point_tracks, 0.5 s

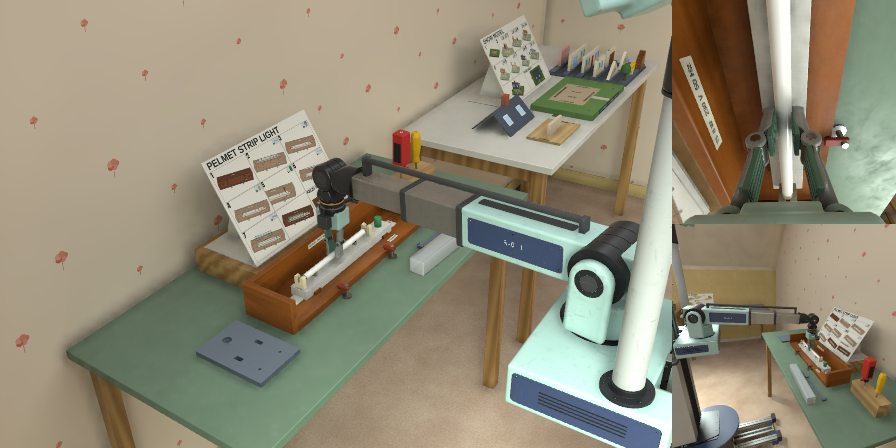R -3 72 1933, 5 86 51, 81 27 -53, 14. Base. Camera 1107, -5 -86 -50
0: (331.7, 210.8, 1.871)
1: (328.7, 248.0, 1.942)
2: (339.0, 251.7, 1.924)
base: (0.000, 0.000, 0.000)

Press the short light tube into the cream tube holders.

0: (332.0, 210.7, 1.872)
1: (326.6, 247.1, 1.946)
2: (341.8, 252.5, 1.920)
